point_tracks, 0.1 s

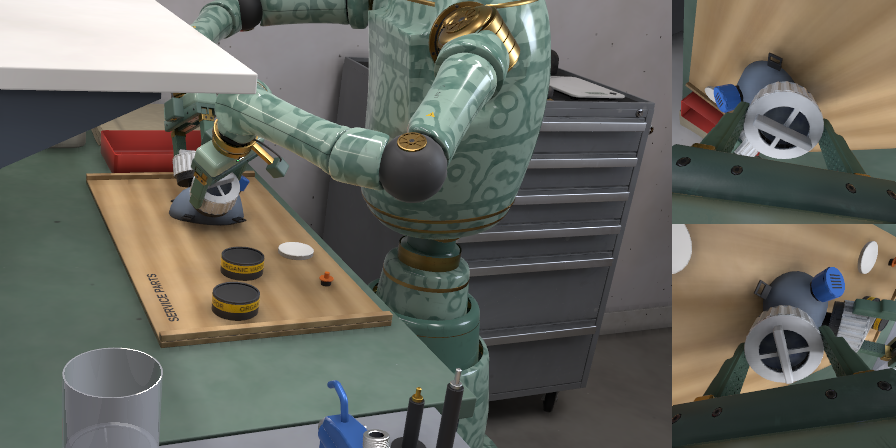R -251 -109 1584, 12 97 -19, 65 -23 -72, 78. L -200 -60 1471, -31 55 77, -64 48 -60, 78. Base. Camera 570, 11 -93 -35
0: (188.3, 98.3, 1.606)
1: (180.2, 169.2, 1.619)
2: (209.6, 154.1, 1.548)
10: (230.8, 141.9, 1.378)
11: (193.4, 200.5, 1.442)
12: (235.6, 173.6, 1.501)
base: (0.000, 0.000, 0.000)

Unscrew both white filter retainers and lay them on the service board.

0: (187.1, 89.8, 1.610)
1: (181.1, 159.6, 1.617)
2: (206.4, 146.1, 1.556)
10: (233.6, 136.0, 1.366)
11: (198.4, 193.6, 1.434)
12: (235.5, 169.9, 1.485)
